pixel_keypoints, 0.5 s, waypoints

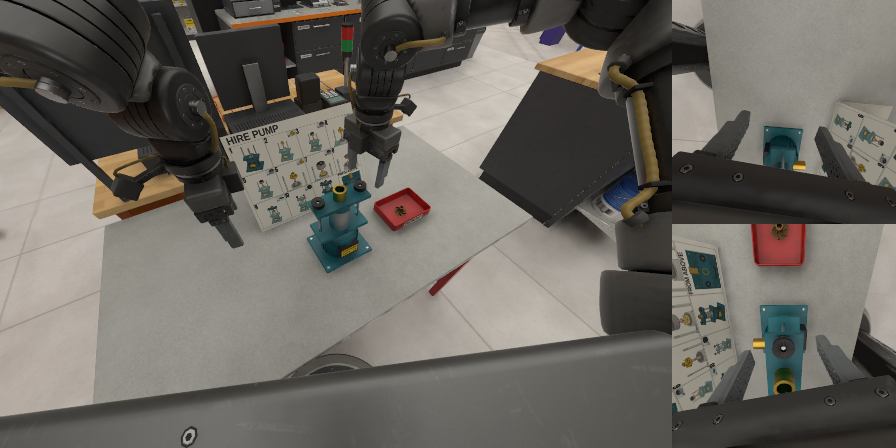R 69 -120 524, 0 61 79, 68 59 -45, 75. L -189 -3 410, 0 61 79, -38 -74 56, 80. Base. Head -6 53. Camera 606, 0 -61 -79

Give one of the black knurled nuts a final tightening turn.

R584315528555378531585410515 L365418500 B500500500
